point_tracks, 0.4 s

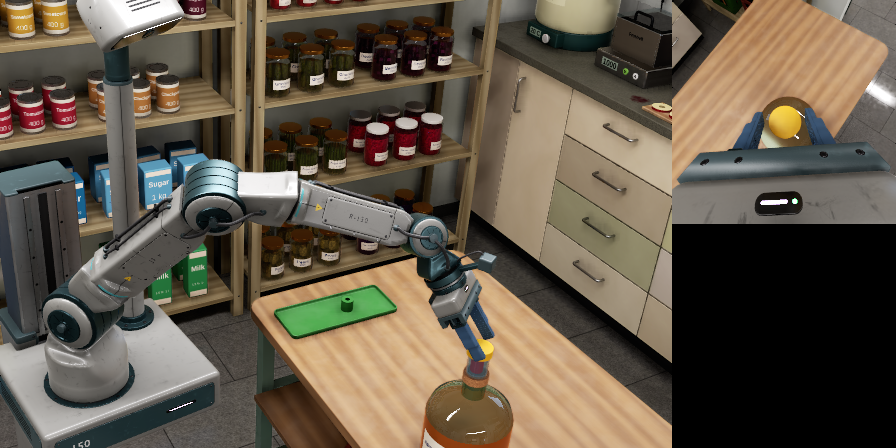R 253 206 1637, 49 84 25, -37 46 -81, 56. Base. Camera 2107, 6 -86 -50
0: (449.5, 284.9, 1.607)
1: (486.2, 329.8, 1.668)
2: (475.7, 354.3, 1.606)
base: (0.000, 0.000, 0.000)

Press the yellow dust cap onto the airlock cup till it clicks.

0: (449.9, 279.9, 1.601)
1: (486.7, 325.1, 1.662)
2: (476.2, 349.6, 1.600)
